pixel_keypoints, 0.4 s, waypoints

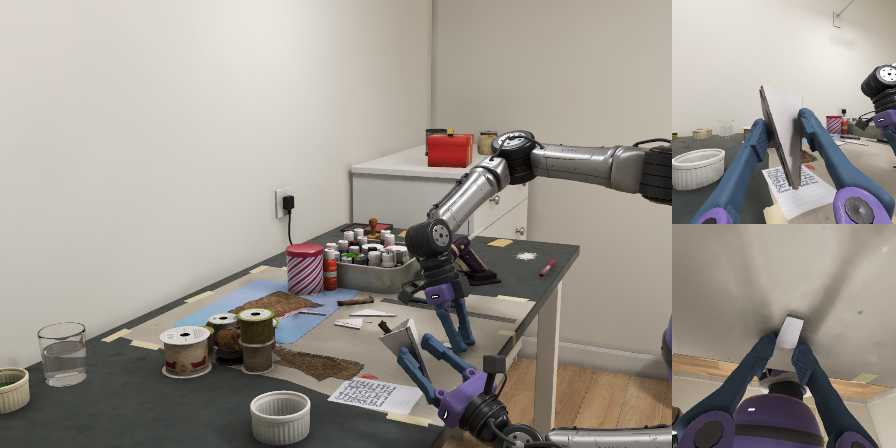R 244 227 1414, 31 95 0, 55 -19 81, 21. L 126 195 1120, -62 -56 55, 78 -36 52, 34. Camera 550, -2 -98 -22

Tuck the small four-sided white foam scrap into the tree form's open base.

R605573496621666498628657495 L637772500592679499569700501
